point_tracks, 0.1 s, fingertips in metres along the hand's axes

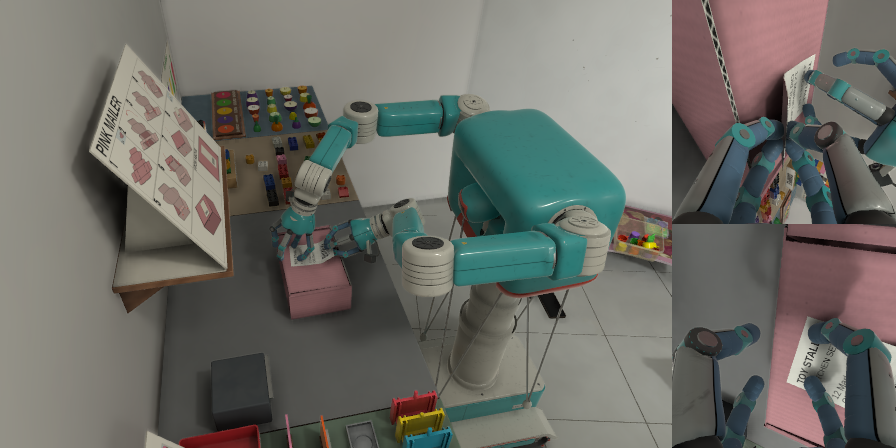R -121 66 1228, -32 80 51, 87 46 -17, 56, tips 0 -35 123, 35 0 123, 0 35 123, -35 0 123. L -16 55 1245, -88 35 32, -31 10 -95, 5, tips 0 9 123, 9 0 123, 0 -10 123, -8 0 123. Base. Camera 1721, 0 -77 -64
0: (300.8, 210.4, 1.167)
1: (274.2, 241.9, 1.234)
2: (300.1, 256.2, 1.221)
3 thumb: (0.000, -0.035, 0.123)
4 index: (0.035, 0.000, 0.123)
5 middle: (0.000, 0.035, 0.123)
6 ring: (-0.035, 0.000, 0.123)
10: (371.4, 228.5, 1.206)
11: (327.3, 245.3, 1.233)
12: (330.4, 243.9, 1.256)
13 thumb: (0.000, 0.009, 0.123)
14 index: (0.009, 0.000, 0.123)
15 middle: (0.000, -0.010, 0.123)
16 ring: (-0.008, 0.000, 0.123)
base: (0.000, 0.000, 0.000)

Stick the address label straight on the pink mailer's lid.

0: (300.3, 211.8, 1.170)
1: (273.8, 243.2, 1.238)
2: (299.4, 257.4, 1.225)
4 index: (0.035, 0.000, 0.124)
10: (371.6, 230.0, 1.204)
11: (327.8, 246.7, 1.233)
12: (330.3, 245.6, 1.252)
13 thumb: (0.000, 0.000, 0.118)
14 index: (-0.004, 0.000, 0.115)
15 middle: (0.000, 0.000, 0.116)
16 ring: (0.006, 0.000, 0.115)
